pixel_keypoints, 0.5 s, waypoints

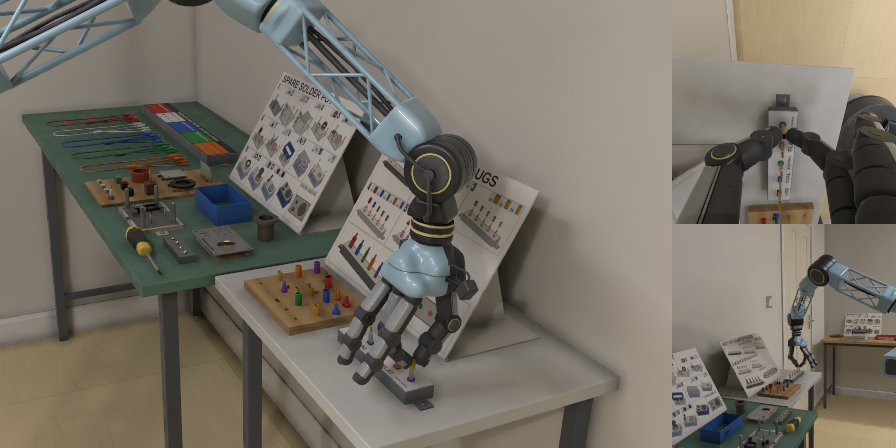R 113 185 1236, -10 94 32, -88 6 -46, 3, tips 0 -14 176, 30 102 174, 0 13 178, -30 94 177. Camera 676, 3 -93 -36

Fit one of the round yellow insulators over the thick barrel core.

R587589504581700503571704505t500507497i500505497m500487495r500500500
